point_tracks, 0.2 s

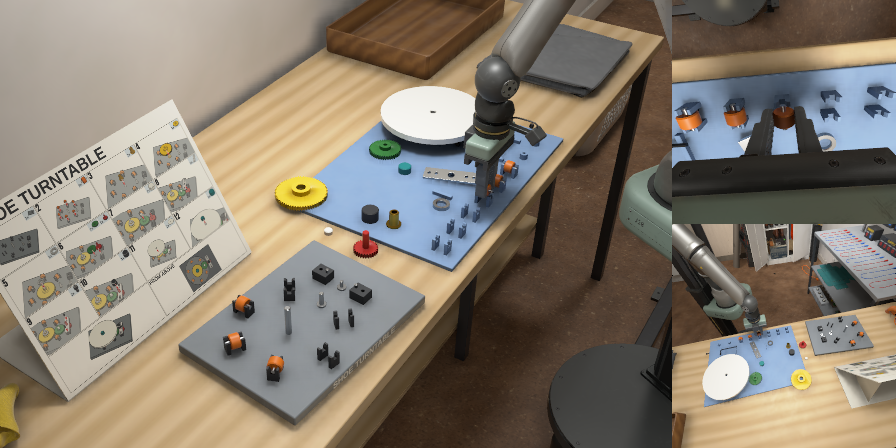R 278 -70 1655, 1 79 61, -55 51 -66, 22. Base. Camera 1003, -1 -79 -61
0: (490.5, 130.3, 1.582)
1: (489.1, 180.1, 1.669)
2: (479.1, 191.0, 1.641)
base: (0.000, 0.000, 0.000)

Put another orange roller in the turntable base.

0: (485.5, 123.8, 1.552)
1: (481.4, 177.9, 1.631)
2: (476.5, 183.1, 1.618)
